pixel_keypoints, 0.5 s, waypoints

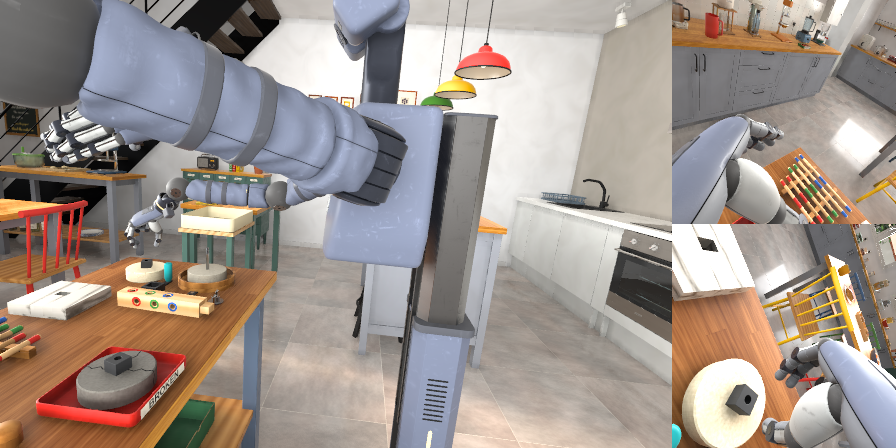R -618 62 1098, -19 84 51, -95 -2 -33, 43, tips 15 18 125, 24 76 126, 6 76 125, -10 41 66, -21 40 59. L -364 -125 514, -76 45 47, 46 -14 88, 96, tips 15 12 123, 21 -106 124, 4 -106 125, -13 -107 122, -28 -104 102. Base. Camera 436, 8 -98 -19

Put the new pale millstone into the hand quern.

R307510510321555509302556511t500500500i500500500m500501500r500500500l500500500 L300303500 B500500500
